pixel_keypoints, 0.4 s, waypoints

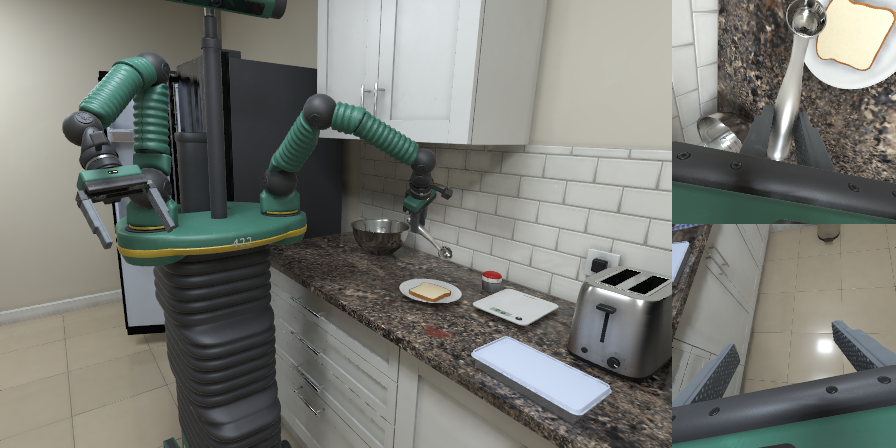R -382 16 759, 55 81 -20, -62 24 -74, 110. L 266 5 1271, 10 68 73, -68 58 -45, 26. Base. Camera 1429, 2 -97 -23

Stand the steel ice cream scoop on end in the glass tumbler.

R278438500335499500269524500 L567444571563473587568470572 B500500500
